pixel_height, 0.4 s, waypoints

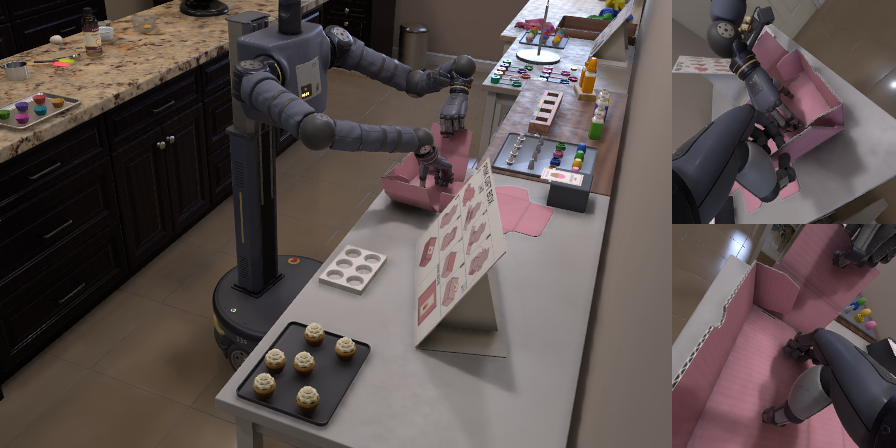R 309 947 1797, 1 100 1, 63 -2 78, 82, tips 13 -1 124, 21 97 125, 4 96 126, -13 97 122, -28 97 106. L 375 843 1930, 12 99 -6, 46 0 89, 0, tips 18 -36 105, 20 -53 105, 6 -46 63, -10 -43 56, -22 -42 51. Base. Camera 964, 1 52 86, 100 -3 0

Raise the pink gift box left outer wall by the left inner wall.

R428191002500500502485t500504501i501499501m498499500r500500499l500500500 L441145119530500485501t501492497i500503500m500501501r500500500l500500500 B500500500
